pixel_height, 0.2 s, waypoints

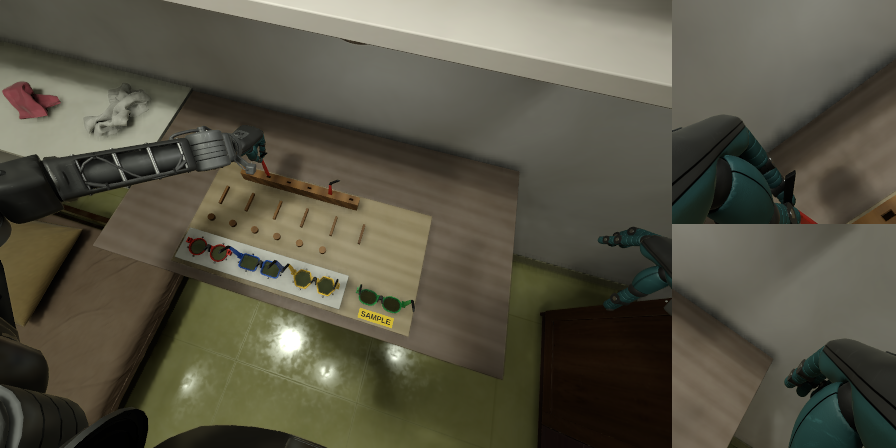R 477 480 99, 0 100 0, 30 0 96, 96, tips 15 -12 123, 21 106 124, 4 106 125, -13 107 122. L -212 657 457, 0 99 10, -30 10 -95, 0, tips 15 -41 125, 17 -56 126, 6 -45 64, -10 -42 58. Base. Head 17 69. Camera 821, 0 93 36, 100 0 0

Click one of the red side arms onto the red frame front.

R609270341t500500500 L251165168500526500501t501491497i501509497m500500500r500501501 B500500500
